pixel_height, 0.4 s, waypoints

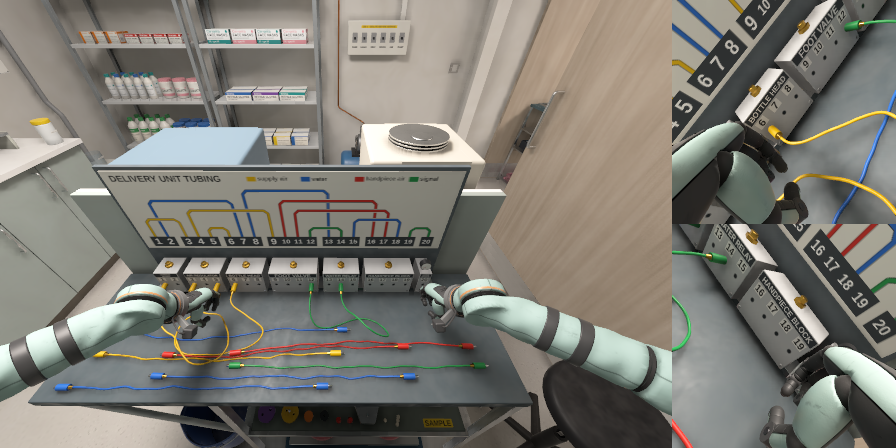R 234 573 347, -1 100 0, -22 0 98, 6, tips 15 26 91, 15 53 92, 5 37 63. L -311 571 331, 1 100 0, -20 0 -98, 6, tips 15 -26 91, 15 -53 92, 5 -36 62. Base. Head 0 38. Camera 641, 0 64 77, 100 0 0

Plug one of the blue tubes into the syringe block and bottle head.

R440312069500520500501t500500500m500500499 L204316072500482500501t500500500i500500500m500500500 B500500500 E500499
